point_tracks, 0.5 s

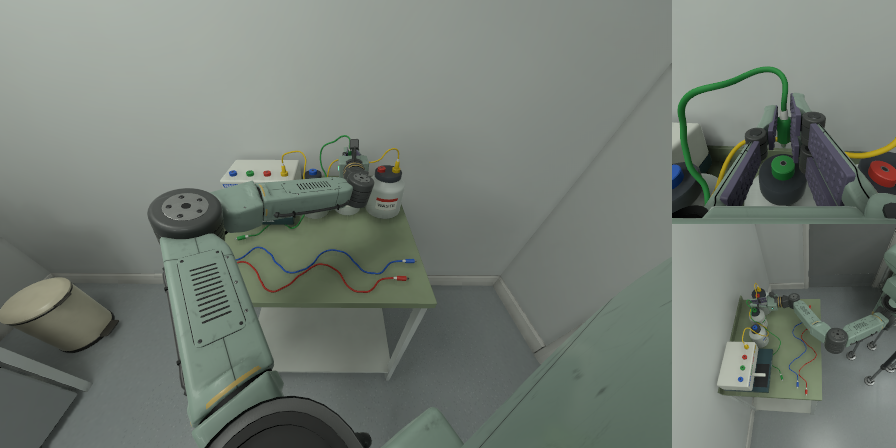R 46 -243 749, -4 -64 76, 100 -3 2, 12. Base. Head -30 41. Camera 556, 0 -75 -66
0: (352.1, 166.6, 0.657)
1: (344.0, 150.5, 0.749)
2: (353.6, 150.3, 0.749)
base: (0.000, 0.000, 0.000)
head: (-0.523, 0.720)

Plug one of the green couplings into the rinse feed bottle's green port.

0: (351.2, 174.2, 0.675)
1: (345.5, 157.6, 0.766)
2: (351.3, 157.4, 0.767)
